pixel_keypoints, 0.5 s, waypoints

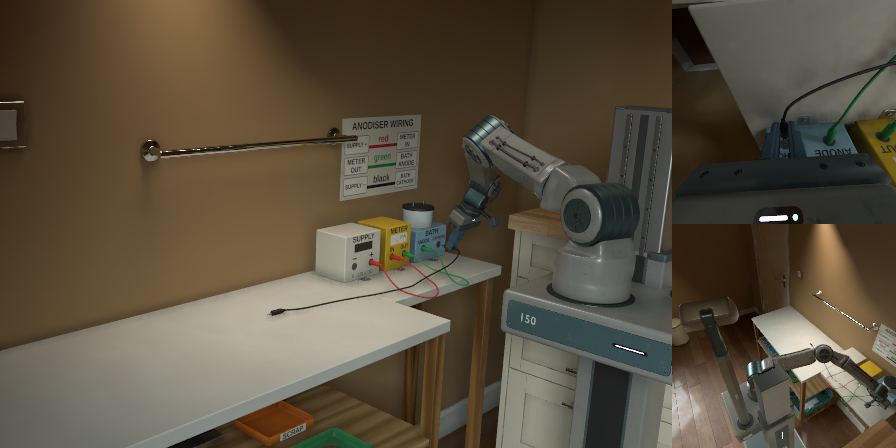R 340 61 2168, -34 80 49, -69 14 -71, 10. Base. Camera 1341, 3 -97 -22

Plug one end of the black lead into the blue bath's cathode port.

R624478507610526505606528508 B500500500
